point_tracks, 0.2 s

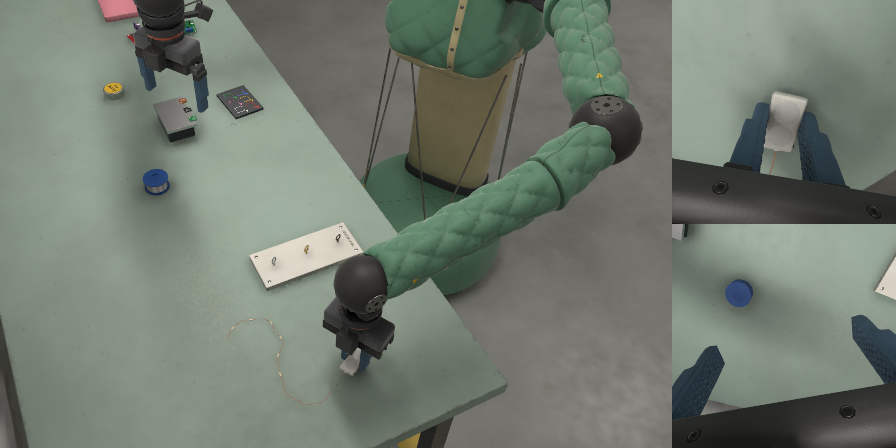R -293 -239 1271, -3 67 74, 87 39 -32, 110. L 34 231 1204, -3 67 74, 83 43 -35, 26. Camera 1876, 3 -67 -74
0: (165.0, 35.3, 1.183)
1: (147.4, 81.0, 1.292)
2: (203.6, 104.2, 1.251)
10: (358.4, 316.6, 1.115)
11: (365.7, 362.8, 1.196)
12: (343.3, 349.6, 1.212)

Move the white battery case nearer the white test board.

0: (165.0, 35.5, 1.183)
1: (147.3, 81.1, 1.292)
2: (203.5, 104.4, 1.251)
10: (369.9, 324.4, 1.107)
11: (373.4, 371.3, 1.186)
12: (357.0, 356.1, 1.205)
